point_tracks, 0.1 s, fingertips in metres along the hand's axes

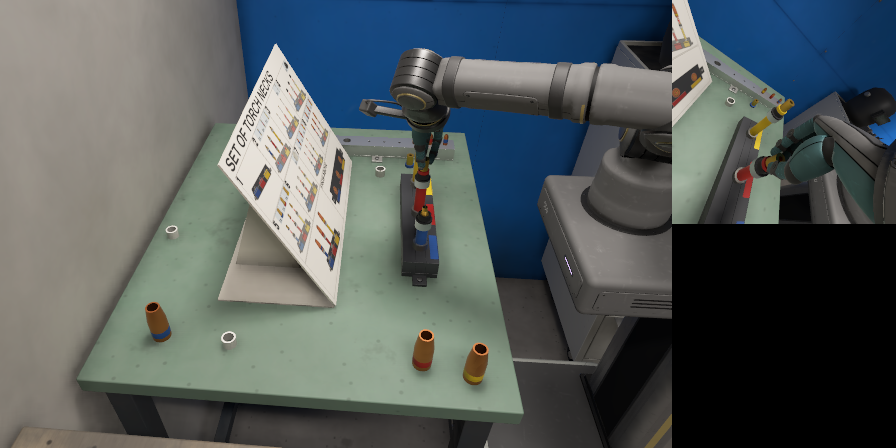R 151 -110 868, 1 77 64, 49 -56 66, 7, tips 14 28 105, 21 48 106, 5 49 105. Base. Camera 627, 0 -77 -64
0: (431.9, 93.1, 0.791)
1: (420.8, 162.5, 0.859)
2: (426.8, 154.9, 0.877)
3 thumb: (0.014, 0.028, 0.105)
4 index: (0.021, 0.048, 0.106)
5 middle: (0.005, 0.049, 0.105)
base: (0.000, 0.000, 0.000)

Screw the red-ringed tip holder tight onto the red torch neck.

0: (433.7, 92.9, 0.789)
1: (427.0, 163.5, 0.855)
2: (423.0, 154.2, 0.877)
3 thumb: (0.013, 0.028, 0.105)
4 index: (0.020, 0.048, 0.106)
5 middle: (0.005, 0.050, 0.105)
